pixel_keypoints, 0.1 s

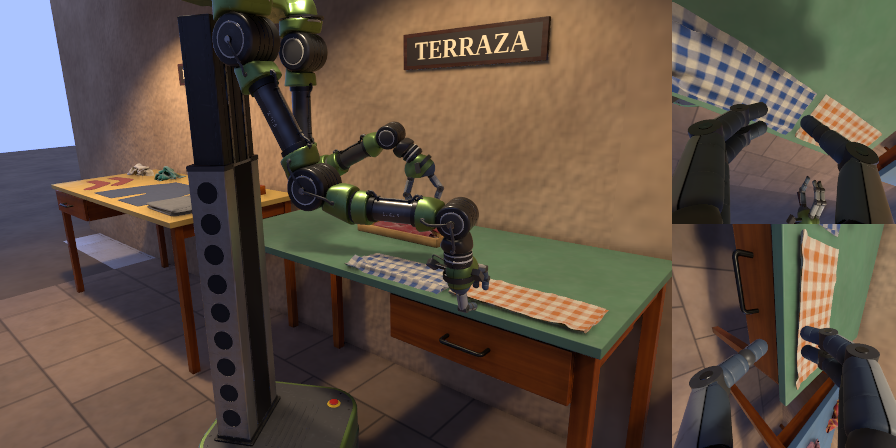R 325 164 1149, 48 52 71, 41 -84 34, 36, tips 0 -27 145, 12 26 147, -12 26 146. L 270 -58 1505, 17 97 15, 94 -12 -33, 36, tips 0 27 146, 12 -26 146, -12 -26 146. Base. Camera 1355, -4 -96 -26

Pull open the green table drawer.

R623570499635619501642591498t500499500i500500500m500501500 L582412499599468498577473500t500501500i500499500m500500500 B490533471
